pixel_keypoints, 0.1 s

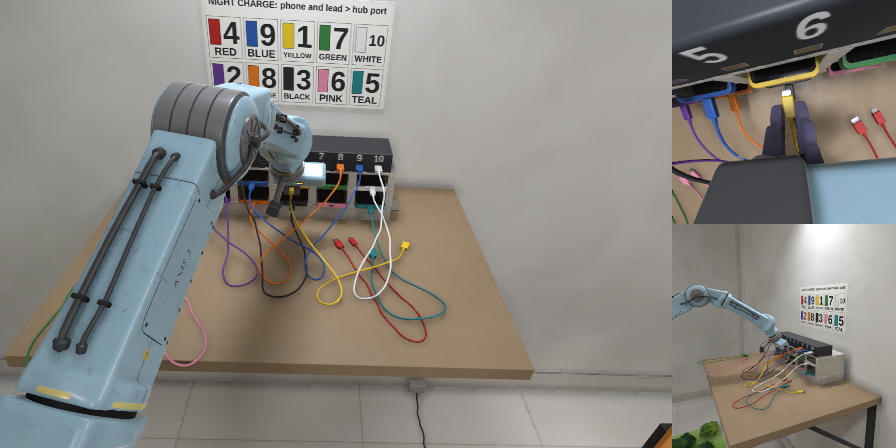R -103 -76 999, -6 40 92, 100 4 4, 11. Camera 609, 5 -83 -56

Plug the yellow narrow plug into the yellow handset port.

R451401507448444507457444506
